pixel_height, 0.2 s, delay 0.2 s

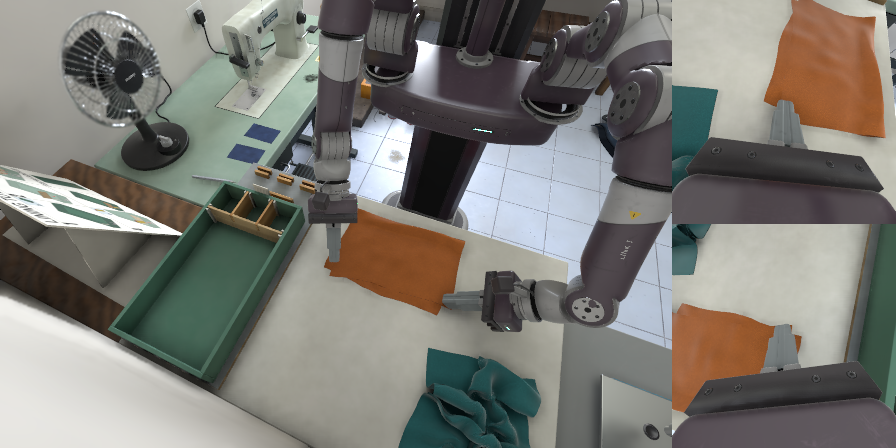R -27 607 318, -1 76 -65, -100 0 2, 0. L 202 638 225, -71 66 24, 31 0 95, 0. Base. Camera 657, -3 84 54, 100 4 0

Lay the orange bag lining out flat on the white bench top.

R336254049501477501511 L452297029500500500511 B500500500
